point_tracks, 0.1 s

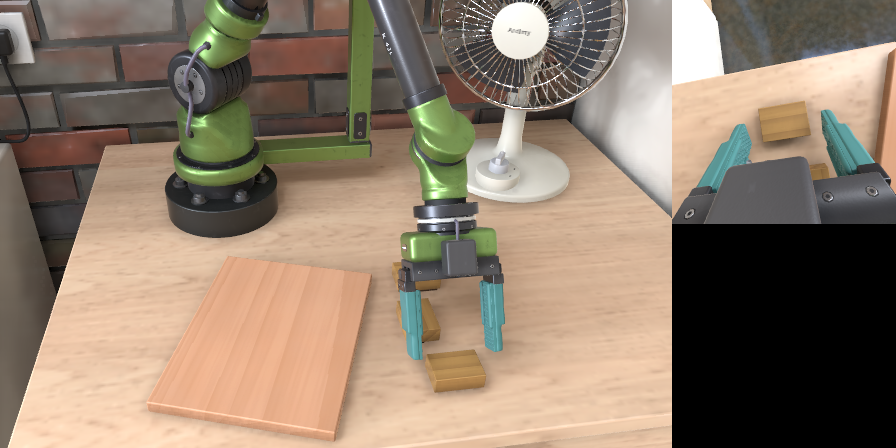R 129 129 700, 7 100 4, -99 7 -13, 78. Camera 538, 1 -83 -56
0: (446.2, 231.7, 0.695)
1: (496.1, 336.9, 0.706)
2: (409.5, 345.7, 0.693)

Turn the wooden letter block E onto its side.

0: (445.7, 244.7, 0.697)
1: (496.0, 349.1, 0.708)
2: (409.6, 358.5, 0.696)
